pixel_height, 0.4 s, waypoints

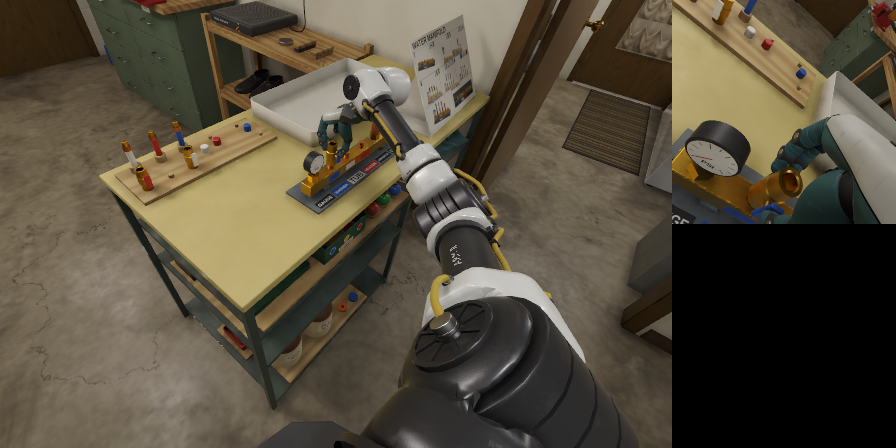R 24 481 706, -4 100 3, -77 -5 64, 33, tips 15 22 124, 23 69 125, 6 70 125, -10 43 56, -22 42 51. Base. Head -50 44. Camera 605, 4 73 68, 100 -6 0

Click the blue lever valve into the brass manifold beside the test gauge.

R333152113500501501485t501526492i499488497m500487495r500500501l501500500 B500500500 E501500
